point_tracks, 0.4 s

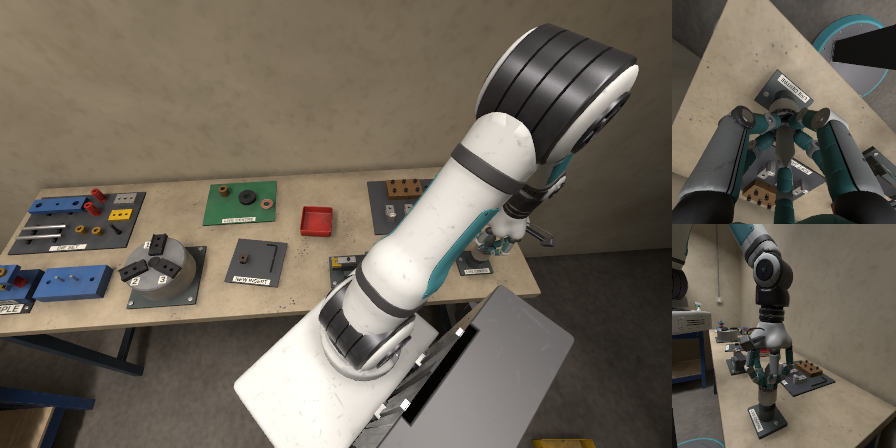R 420 51 836, 0 57 82, -98 -15 10, 26, tips 0 -20 146, 20 -5 146, 12 17 146, -12 18 146, -20 -5 145. Camera 842, 0 -57 -82
0: (508.5, 215.9, 0.737)
1: (496.6, 242.7, 0.833)
2: (479.4, 240.2, 0.838)
3: (0.000, -0.020, 0.146)
4: (0.020, -0.005, 0.146)
5: (0.012, 0.017, 0.146)
6: (-0.012, 0.018, 0.146)
7: (-0.020, -0.005, 0.145)

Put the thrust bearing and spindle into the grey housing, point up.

0: (508.7, 215.8, 0.736)
1: (497.8, 242.8, 0.833)
2: (478.5, 239.9, 0.838)
3: (0.000, -0.023, 0.146)
4: (0.023, -0.006, 0.146)
5: (0.014, 0.019, 0.145)
6: (-0.014, 0.019, 0.146)
7: (-0.023, -0.007, 0.145)
